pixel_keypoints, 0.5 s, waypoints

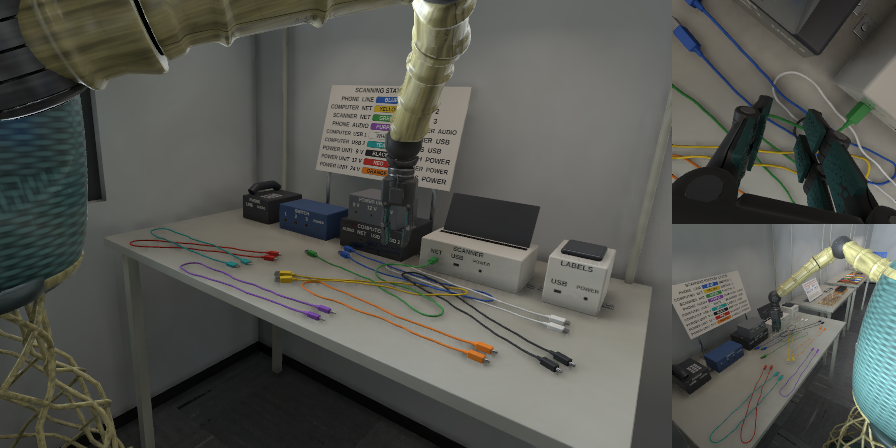R 149 31 1069, -4 96 28, 95 12 -29, 36. Base. Camera 1188, 4 -96 -27

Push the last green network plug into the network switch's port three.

R503437558492506542512504572 B500500500
